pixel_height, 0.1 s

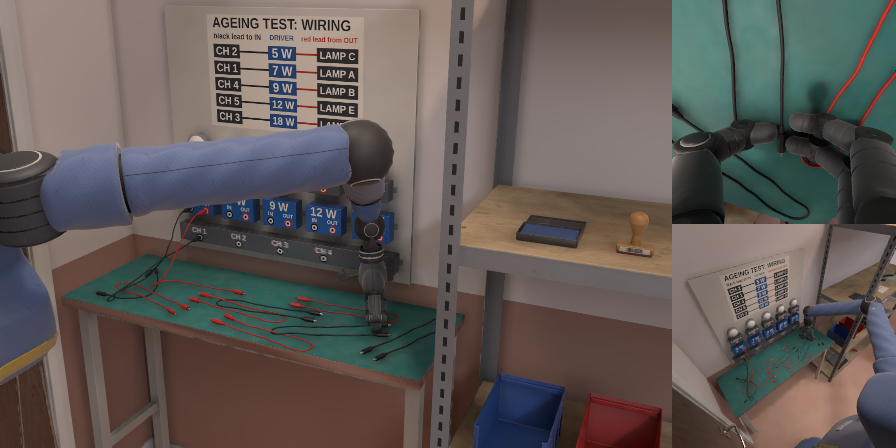R 102 815 1623, 8 100 -3, 4 3 100, 11, tips 0 -19 158, 15 15 158, -15 13 161. Base. Camera 817, 0 32 95, 100 0 0

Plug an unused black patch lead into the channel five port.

R376327000499500500498t500498500i500497501m500494499 B500500500
